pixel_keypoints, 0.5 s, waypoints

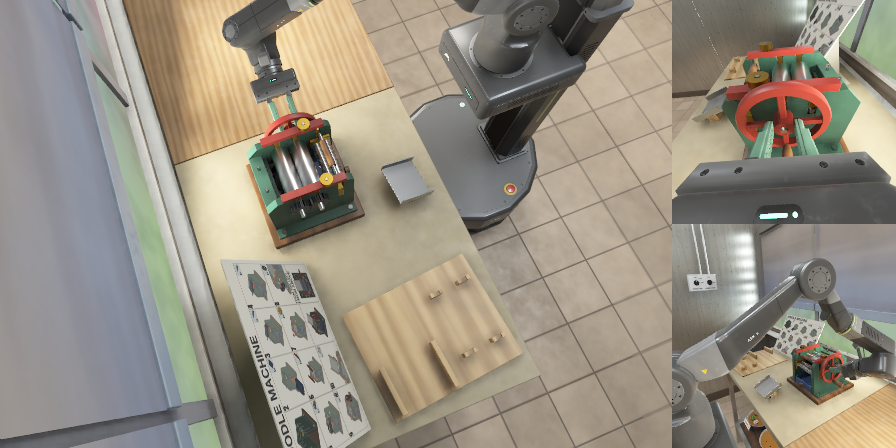R -116 -245 1137, 33 94 12, -93 34 -9, 30. Base. Camera 1144, -3 -31 -95

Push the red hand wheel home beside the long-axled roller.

R436283497457352496450356498
